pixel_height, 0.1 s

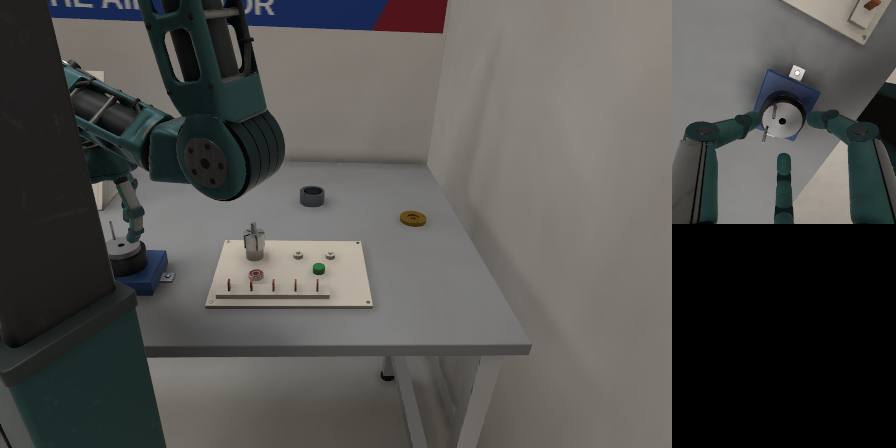R -337 378 637, 0 100 0, -7 0 -100, 62, tips 0 -39 153, 34 20 152, -34 20 152. Base. Camera 485, 2 49 87, 100 -4 0

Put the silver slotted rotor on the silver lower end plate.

R126209132500514500491t500504500i496498500m504498500 B500500500
